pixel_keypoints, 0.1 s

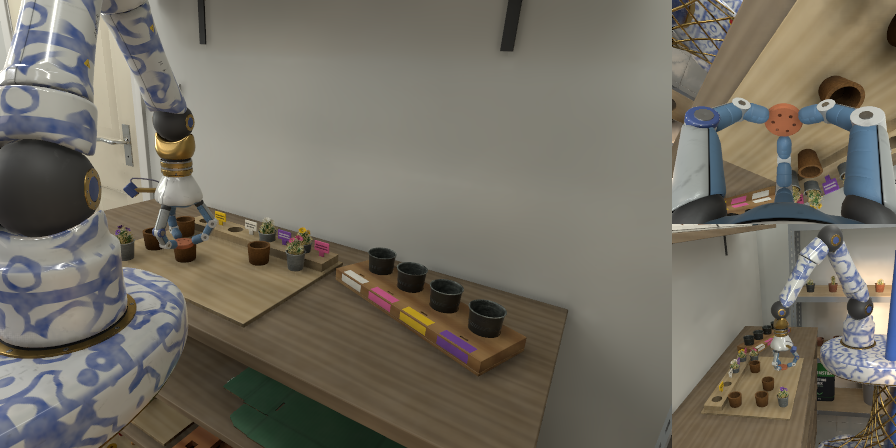R -322 40 905, -5 94 34, 36 -30 88, 37, tips 0 -27 132, 22 13 132, -23 14 133. Base. Camera 435, 5 -94 -33

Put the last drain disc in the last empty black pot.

R367442485363531491376521478t500503498i496498498m504497498 B500500500
